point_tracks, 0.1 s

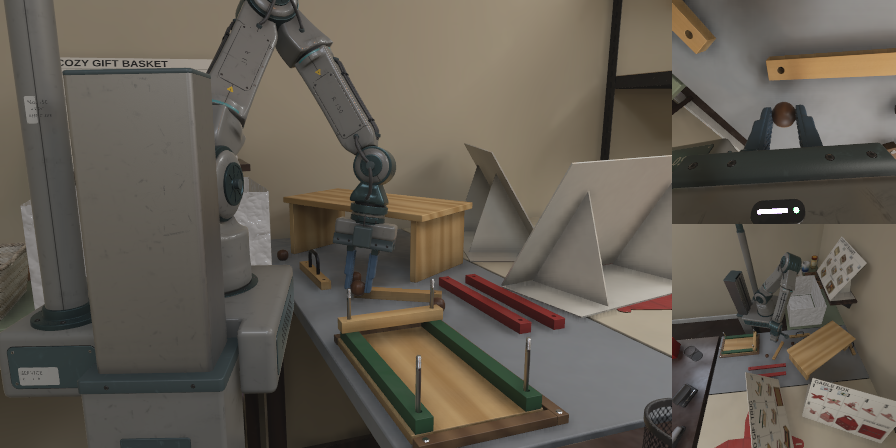R 42 114 990, -13 99 11, 97 15 -20, 27. Base. Camera 350, -2 -98 -20
0: (366.3, 220.6, 0.977)
1: (345.3, 281.1, 0.995)
2: (369.7, 285.5, 0.985)
base: (0.000, 0.000, 0.000)

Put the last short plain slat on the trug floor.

0: (372.6, 231.5, 0.962)
1: (355.2, 293.6, 0.979)
2: (374.6, 297.1, 0.969)
